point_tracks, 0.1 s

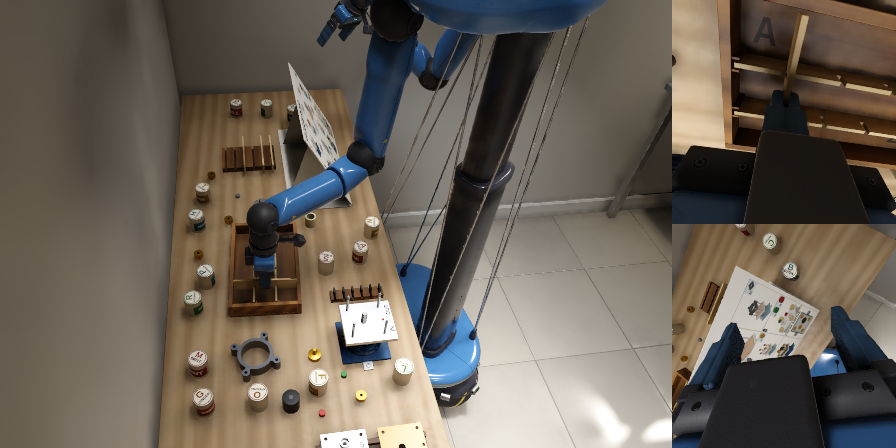R -10 -581 1735, -50 45 74, 64 -38 67, 94. L -182 145 1420, -7 71 70, -10 -71 70, 4. Base. Camera 2017, 5 -71 -71
0: (351.7, 8.8, 1.646)
1: (319.7, 40.2, 1.697)
2: (343.2, 34.3, 1.773)
10: (263.0, 248.2, 1.335)
11: (264.0, 276.2, 1.428)
12: (264.0, 283.4, 1.411)
base: (0.000, 0.000, 0.000)

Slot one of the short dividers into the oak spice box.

0: (351.7, 8.8, 1.646)
1: (319.7, 40.2, 1.697)
2: (343.1, 34.3, 1.773)
10: (261.7, 251.2, 1.342)
11: (263.6, 279.4, 1.434)
12: (263.7, 285.5, 1.420)
